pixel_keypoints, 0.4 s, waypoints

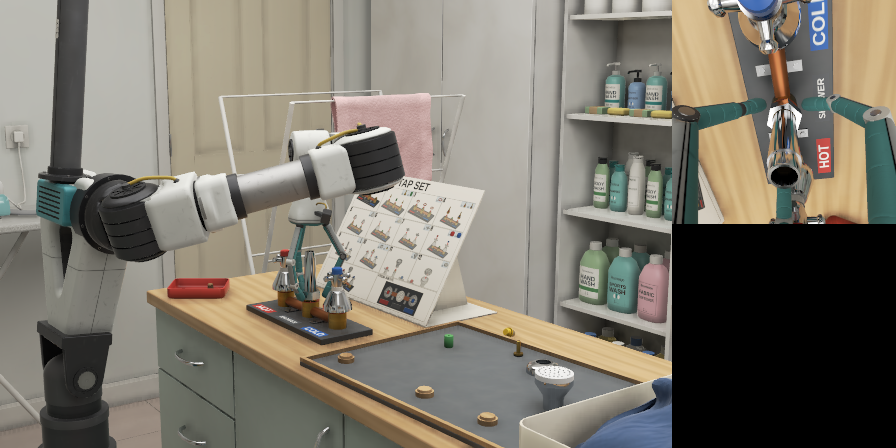R -52 139 1928, 1 98 19, -100 -1 8, 47, tips 0 -30 200, 26 15 199, -26 15 200. Base. Camera 1430, -1 -98 -18

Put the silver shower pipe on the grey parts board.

R473514500483603491464597509t500507500i495497500m506496500 B500500500
